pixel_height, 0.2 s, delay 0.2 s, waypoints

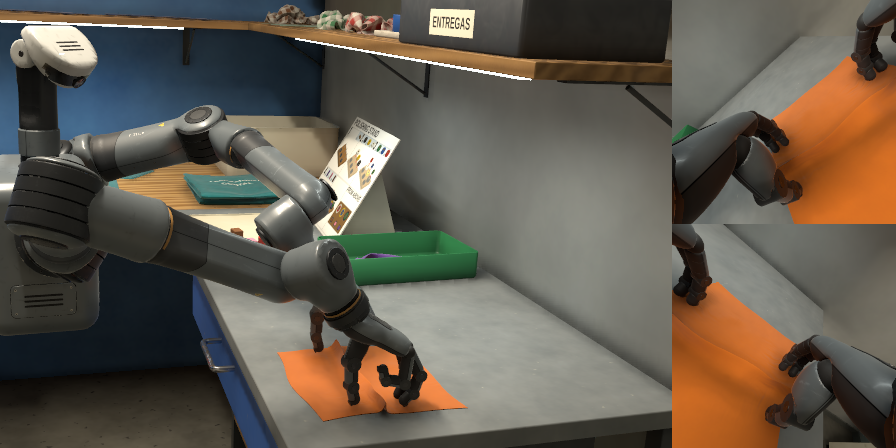R 86 529 1132, -2 100 0, 97 2 26, 54, tips 17 11 124, 27 82 125, 6 83 124, -13 40 67. L 31 529 1318, -2 100 -1, -97 -2 -25, 55, tips 16 -12 124, 27 -83 125, 6 -84 124, -13 -40 67. Base. Camera 549, 1 24 97, 100 -5 0

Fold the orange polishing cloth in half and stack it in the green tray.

R377394017500500500501t500499500i500501500m500500500r500500500 L339343018500500498499t500500500i500501500m500500500r500500500 B500500500
